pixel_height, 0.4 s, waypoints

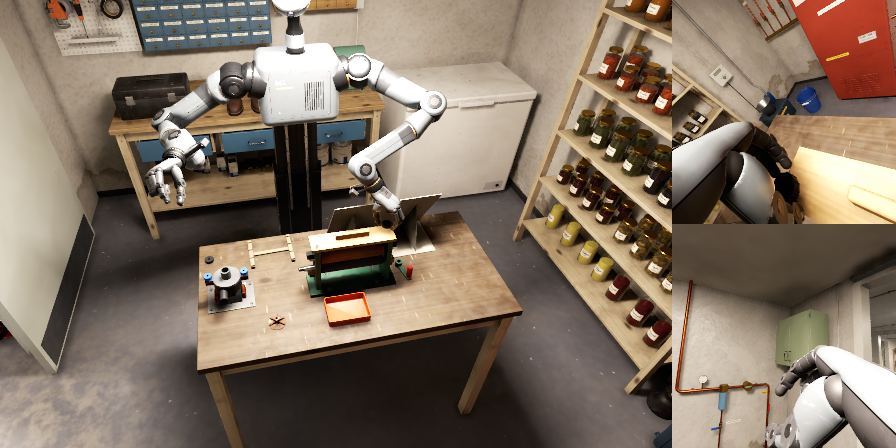R -427 731 915, 31 57 -76, -50 -58 -64, 19, tips 16 22 123, 26 70 125, 6 44 75, -13 40 67. L 186 1033 1171, 1 100 1, -91 0 41, 40, tips 17 -18 124, 26 -75 125, 6 -75 124, -13 -40 66. Base. Camera 1288, 1 66 75, 100 -1 0

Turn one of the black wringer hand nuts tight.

R171199557500500500499t500500500i500500500m500500500r500500499 L385222254500500500499t500500500i500500500m500500500r500500500 B500500500
